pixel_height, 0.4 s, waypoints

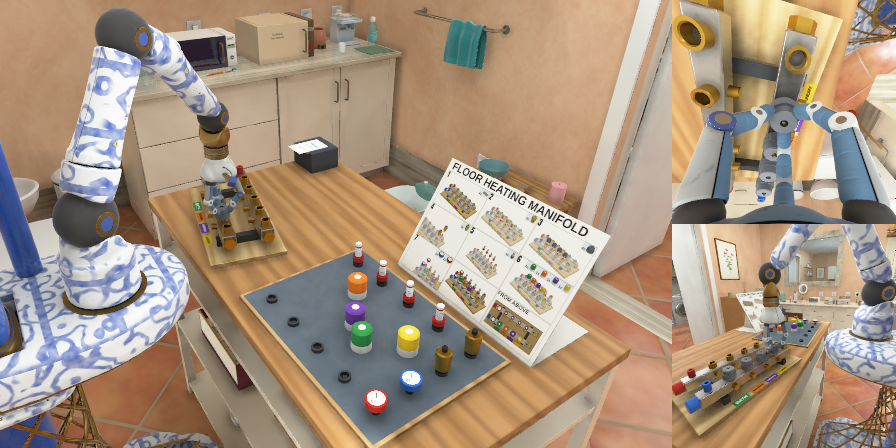R -293 694 1215, -2 100 0, -100 -2 -5, 26, tips 0 -20 146, 18 10 146, -19 12 146. Base. Camera 801, 1 52 85, 100 -1 0

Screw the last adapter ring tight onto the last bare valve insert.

R220207105499596500485t500514493i479490489m520488489 B500500500
